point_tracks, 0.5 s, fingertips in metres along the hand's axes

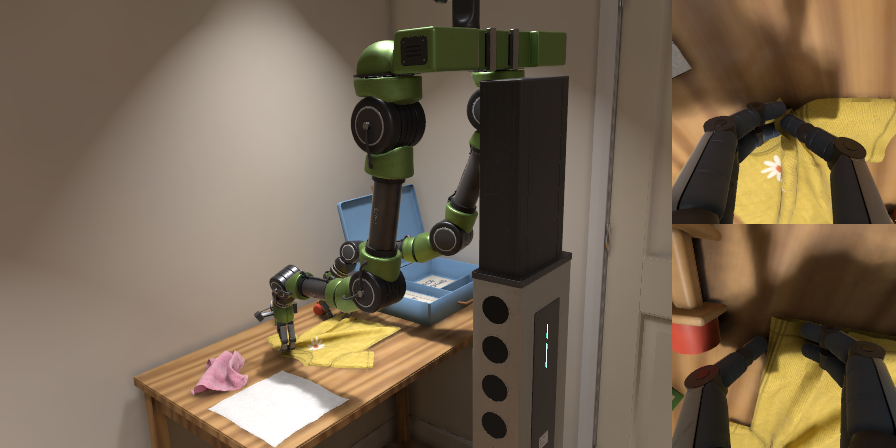R 6 304 1977, 6 97 24, 94 3 -34, 34, tips 0 -26 145, 12 25 146, -12 25 146. L -148 361 1736, 5 97 24, -36 -20 91, 0, tips 0 5 140, 12 -7 143, -12 -8 144. Base. Camera 782, -5 -97 -24
0: (334.7, 279.9, 1.948)
1: (329.2, 313.2, 1.986)
2: (344.3, 314.5, 1.968)
3 thumb: (0.000, -0.026, 0.145)
4 index: (0.012, 0.025, 0.146)
5 middle: (-0.012, 0.025, 0.146)
10: (281.7, 307.7, 1.708)
11: (283.7, 344.7, 1.745)
12: (285.6, 347.3, 1.727)
13 thumb: (0.000, 0.005, 0.140)
14 index: (0.012, -0.007, 0.143)
15 middle: (-0.012, -0.008, 0.144)
base: (0.000, 0.000, 0.000)

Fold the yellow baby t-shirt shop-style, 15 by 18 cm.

0: (336.3, 280.9, 1.947)
1: (335.4, 314.6, 1.979)
2: (341.0, 315.1, 1.972)
3 thumb: (0.000, 0.005, 0.131)
4 index: (0.012, 0.001, 0.138)
5 middle: (-0.012, 0.001, 0.138)
10: (281.7, 307.7, 1.708)
11: (283.6, 344.7, 1.745)
12: (285.6, 347.3, 1.727)
13 thumb: (0.000, -0.016, 0.127)
14 index: (0.012, 0.012, 0.133)
15 middle: (-0.012, 0.012, 0.133)
